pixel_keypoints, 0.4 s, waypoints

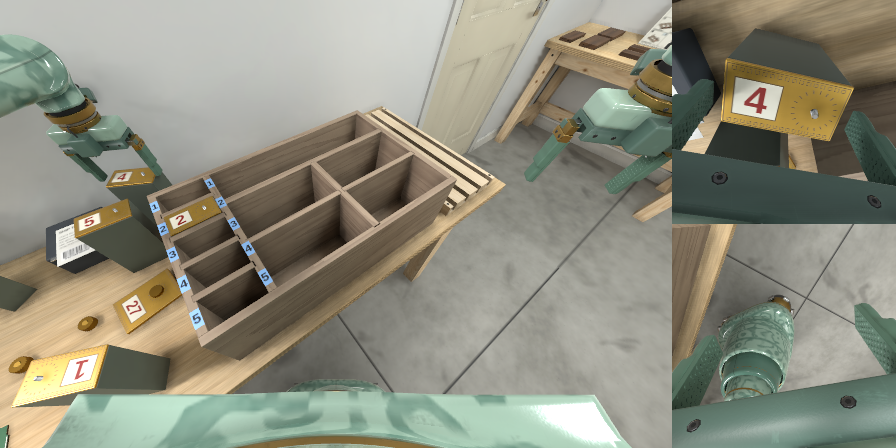R 372 -72 375, -1 58 81, 98 18 -11, 110. L -469 -117 543, 1 58 81, 99 -12 8, 110. Base. Head 0 54. Camera 547, 0 -58 -81

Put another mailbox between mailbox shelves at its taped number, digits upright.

R820316501 L257363536330426530269436530 B500500500
